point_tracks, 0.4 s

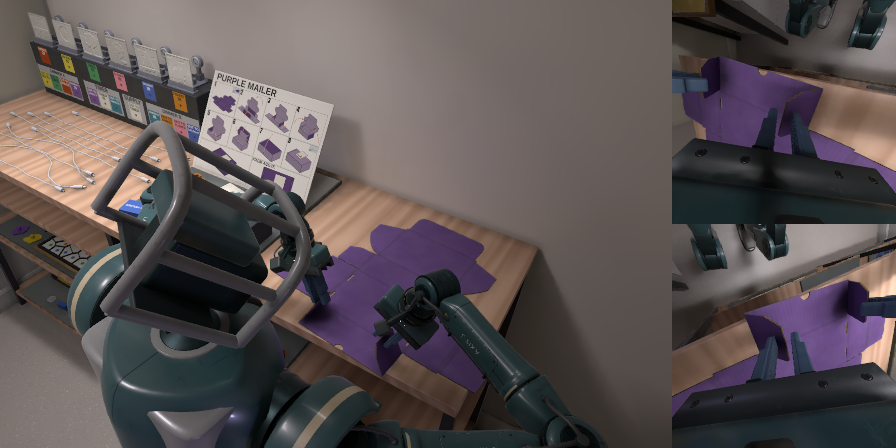R 96 223 1021, -35 54 76, -70 -69 17, 20. L -34 157 1100, 31 88 35, -72 -2 70, 19. Base. Camera 1726, 2 -79 -61
0: (411.5, 310.3, 0.929)
1: (390.6, 342.7, 1.017)
2: (376.1, 327.9, 1.024)
10: (300.3, 247.7, 1.058)
11: (312.8, 295.1, 1.114)
12: (325.6, 297.3, 1.086)
base: (0.000, 0.000, 0.000)

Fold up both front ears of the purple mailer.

0: (400.7, 318.2, 0.960)
1: (379.1, 346.8, 1.050)
2: (365.5, 332.1, 1.055)
10: (307.8, 264.6, 1.070)
11: (321.8, 311.4, 1.122)
12: (334.5, 313.3, 1.094)
